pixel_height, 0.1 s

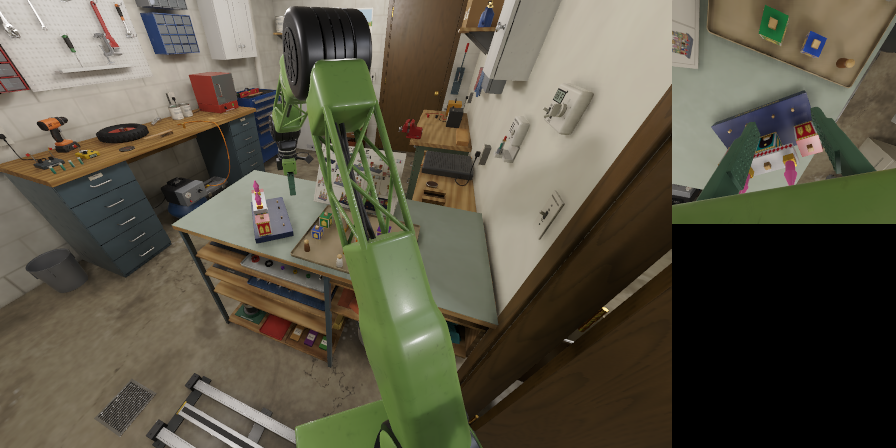R -178 488 861, 0 100 0, 22 0 -97, 68. Base. Head -14 38. Camera 691, 0 61 79, 100 0 0

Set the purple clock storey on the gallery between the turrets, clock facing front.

R305190195500506500500 B500500500 E500500
